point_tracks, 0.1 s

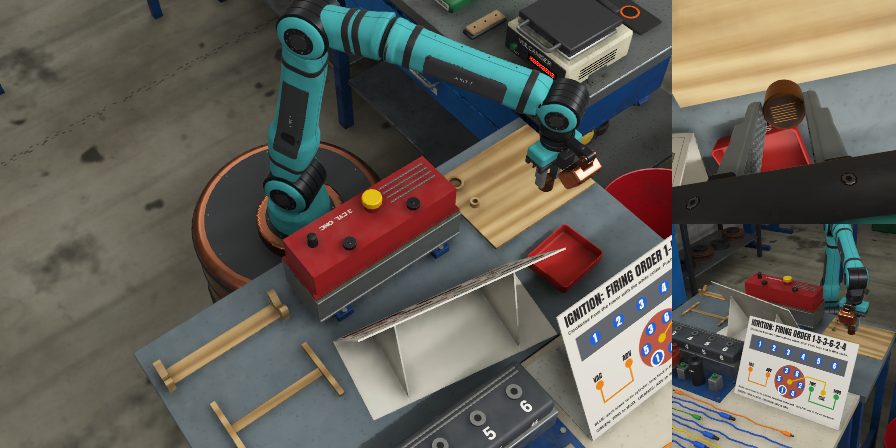R 457 -101 1803, 7 58 81, 81 -51 29, 32. Camera 1553, -7 -58 -81
0: (554.5, 139.7, 1.705)
1: (537.5, 182.1, 1.795)
2: (555.1, 170.4, 1.810)

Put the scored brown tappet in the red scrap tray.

0: (567.8, 161.0, 1.664)
1: (555.3, 199.8, 1.759)
2: (562.4, 195.1, 1.765)
